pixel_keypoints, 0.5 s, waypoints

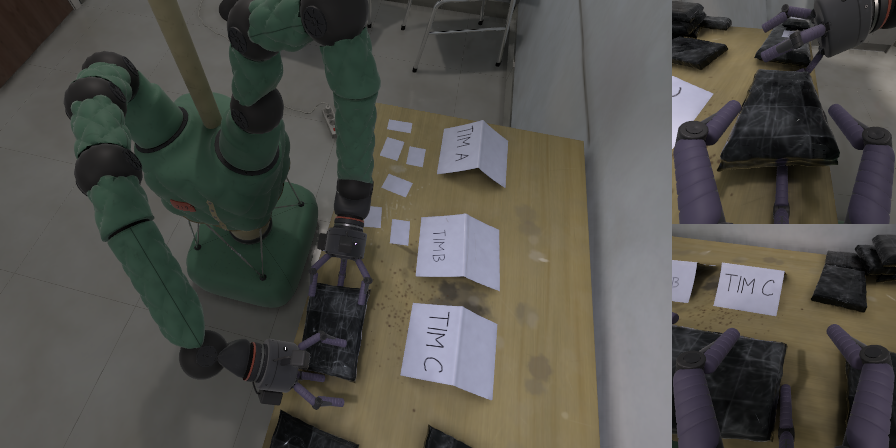R 3 280 703, 90 27 35, 17 51 -84, 102. L 2 157 784, -16 98 -11, -88 -19 -43, 102. Camera 825, 0 -46 -89

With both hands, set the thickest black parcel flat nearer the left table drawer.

R441706504496680504508763505 L509538509473614487525630485
